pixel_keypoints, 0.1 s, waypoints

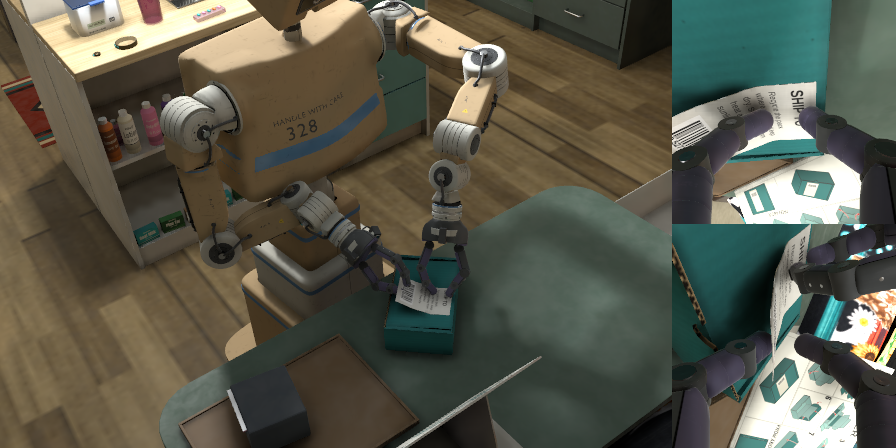R 133 125 1555, 73 65 -22, 38 -65 -66, 13, tips 0 -15 146, 0 15 146. L 215 132 1559, -5 98 21, 95 11 -28, 17, tips 0 18 147, 0 -15 147. Base. Camera 1196, -9 -77 -64

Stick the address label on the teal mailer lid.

R521533500560598501568582499t500499500i500501500 L608516505610601507595598506t500499499i500500500 B500499500
